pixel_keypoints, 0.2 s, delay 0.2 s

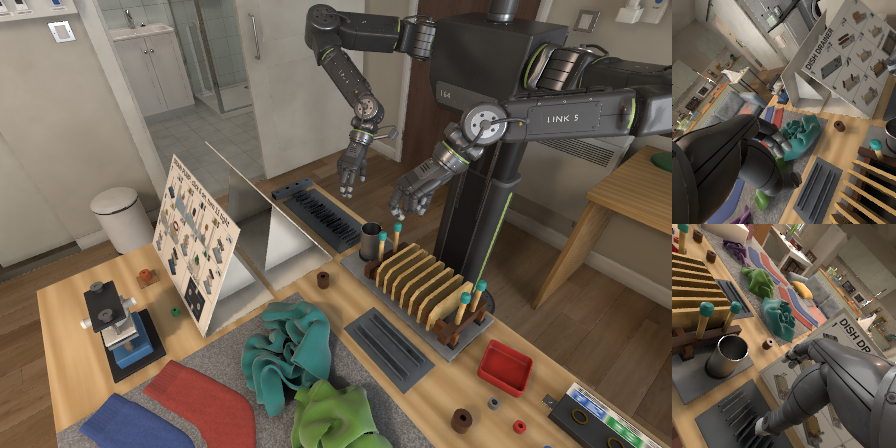R 52 -106 962, 3 76 65, -52 56 -64, 76, tips 12 -5 104, 20 83 105, 5 84 105, -8 34 56, -18 32 50. L 145 -25 677, 2 77 64, 98 -14 14, 29, tips 13 -19 104, 20 -60 105, 5 -60 105, -8 -34 55, -18 -33 50. Base. Camera 734, -2 -76 -65

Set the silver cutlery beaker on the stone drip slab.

done
